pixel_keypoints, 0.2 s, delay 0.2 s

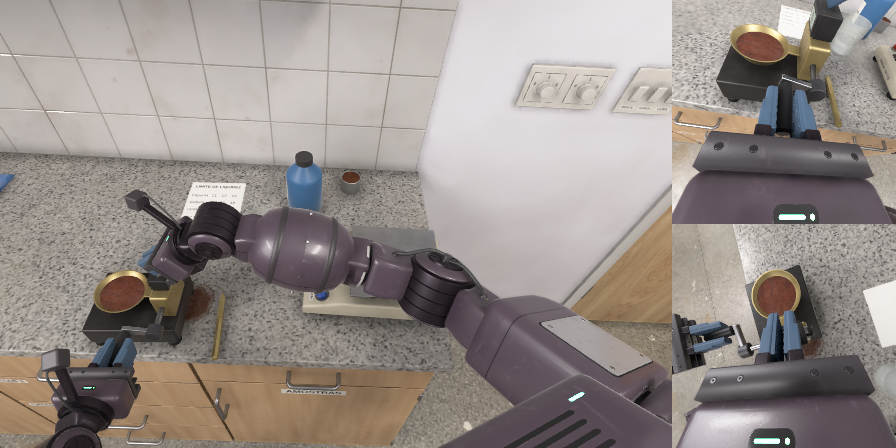R -316 67 675, -79 33 52, 14 -73 67, 5. L -355 209 642, -4 -54 84, 100 2 5, 18. Camera 733, 5 -67 -74

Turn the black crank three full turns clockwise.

R360530518316573516324551521 L275780454319672461298672461
